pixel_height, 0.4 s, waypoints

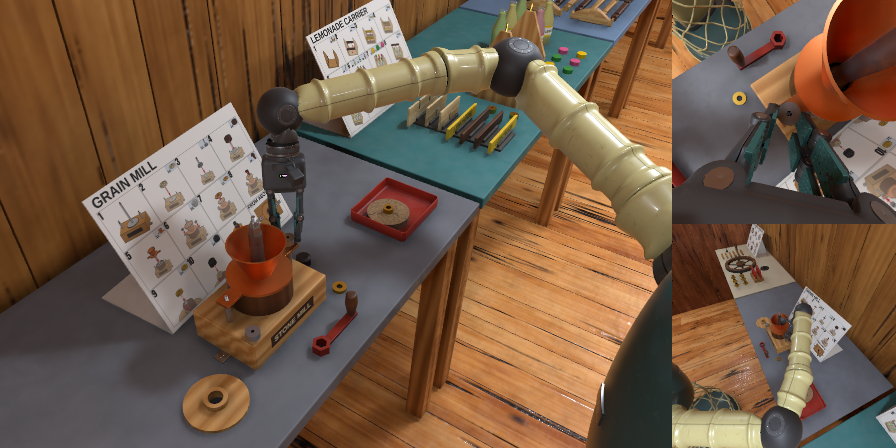R -94 757 907, 3 95 -31, -100 0 -9, 25. Base. Camera 903, 0 63 77, 100 0 0

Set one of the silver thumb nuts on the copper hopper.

R294231145500585499475
